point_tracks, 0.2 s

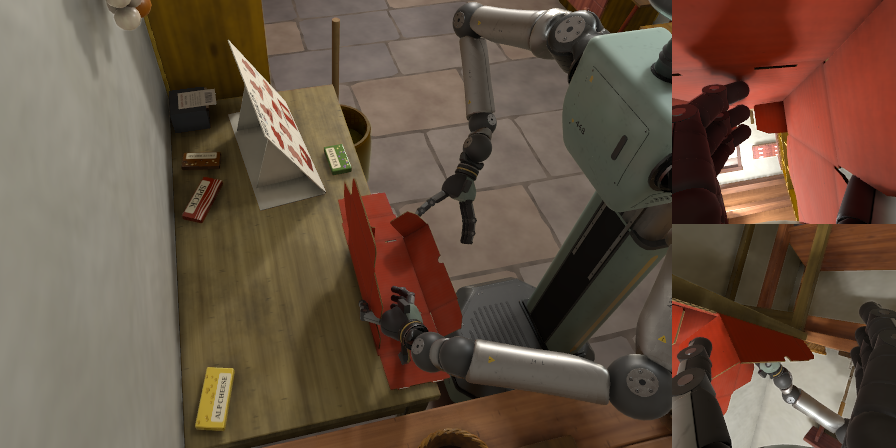R 287 8 1390, -41 91 -6, 91 41 10, 126, tips 0 -79 143, 23 74 146, 0 74 146, -23 74 146. L 104 183 1219, -35 -28 89, -94 11 -33, 64, tips 0 42 144, 23 -39 147, 0 -40 146, -23 -40 146. Base. Camera 1961, 1 -61 -79
0: (459.8, 185.3, 1.396)
1: (417.9, 214.8, 1.382)
2: (466.2, 237.2, 1.397)
3: (0.000, -0.079, 0.143)
4: (0.023, 0.074, 0.146)
5: (0.000, 0.074, 0.146)
6: (-0.023, 0.074, 0.146)
10: (403.1, 324.5, 1.112)
11: (362.9, 304.1, 1.205)
12: (395.4, 298.4, 1.233)
13: (0.000, 0.042, 0.144)
14: (0.023, -0.039, 0.147)
15: (0.000, -0.040, 0.146)
16: (-0.023, -0.040, 0.146)
base: (0.000, 0.000, 0.000)

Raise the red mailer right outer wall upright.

0: (457.2, 191.1, 1.431)
1: (414.3, 216.8, 1.417)
2: (459.5, 241.9, 1.434)
3: (0.000, -0.076, 0.144)
4: (0.023, 0.074, 0.147)
10: (404.7, 326.9, 1.126)
11: (365.1, 307.0, 1.220)
12: (396.7, 301.5, 1.247)
13: (0.000, 0.040, 0.145)
14: (0.023, -0.058, 0.147)
